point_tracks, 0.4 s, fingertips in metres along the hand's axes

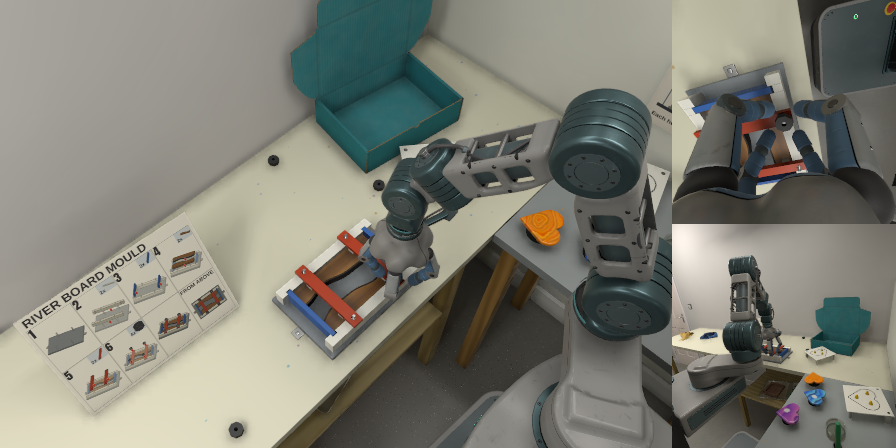R 113 93 1116, 1 56 83, -27 80 -54, 41, tips 0 -30 157, 31 0 158, 0 30 157, -30 0 158. Base. Camera 1049, -1 -56 -83
0: (401.3, 238.5, 1.016)
1: (399.3, 259.5, 1.132)
2: (392.1, 287.5, 1.100)
3 thumb: (0.000, -0.030, 0.157)
4 index: (0.031, 0.000, 0.158)
5 middle: (0.000, 0.030, 0.157)
6 ring: (-0.030, 0.000, 0.158)
base: (0.000, 0.000, 0.000)

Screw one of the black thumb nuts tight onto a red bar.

0: (401.2, 238.7, 1.017)
1: (389.1, 265.6, 1.125)
2: (401.7, 281.6, 1.107)
3 thumb: (0.000, -0.019, 0.158)
4 index: (0.019, 0.000, 0.158)
5 middle: (0.000, 0.019, 0.158)
6 ring: (-0.018, 0.000, 0.158)
